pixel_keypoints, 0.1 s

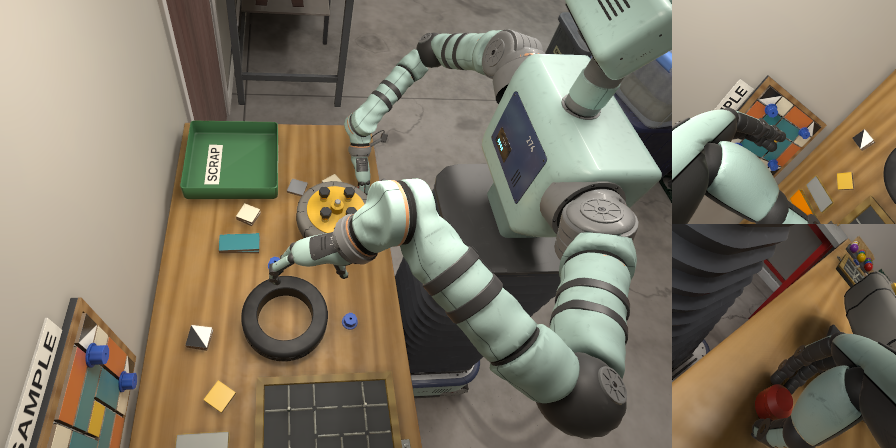R 76 -102 1330, -8 56 83, 8 83 -55, 32, tips 12 17 104, 20 62 105, 5 62 105. L -38 75 657, -8 56 83, 99 -1 11, 81, tips 13 10 103, 20 -89 104, 5 -89 105. Base. Camera 1898, 9 -56 -83

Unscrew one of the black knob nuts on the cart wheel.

R529408500523436502525460498t500498500i500501500m500501500 L477508500507572500440575500 B500500500
